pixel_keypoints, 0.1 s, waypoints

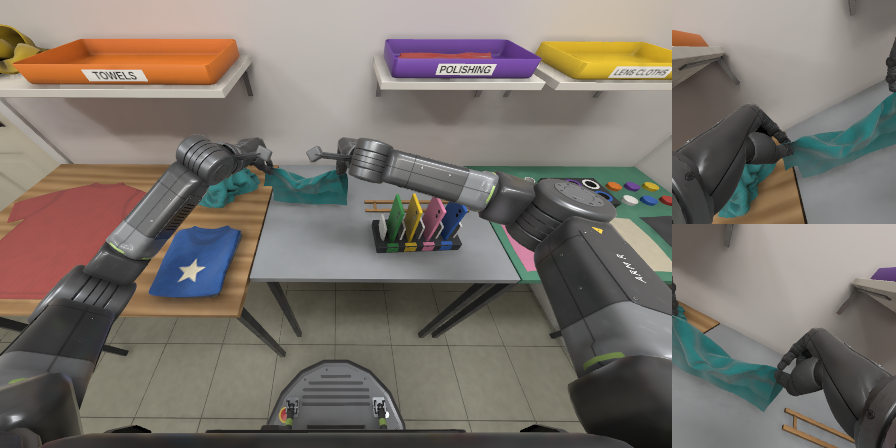R 9 -155 627, -21 32 93, 0 -95 32, 0, tips 16 39 123, 16 54 124, 7 45 63, -10 43 56, -22 42 51. L -185 -154 625, 21 32 92, 0 94 -33, 0, tips 15 -40 126, 16 -54 126, 6 -45 63, -10 -43 56, -22 -42 51. Base. Head 0 47. Camera 565, 0 -63 -78

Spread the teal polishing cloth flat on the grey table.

R517370515505417512505408512t500508497i501493497m500499501r500500500l500500500 L413371515437417513437409513t501483494i503518493m500500500r499501500l501501500 B488507500 E499500
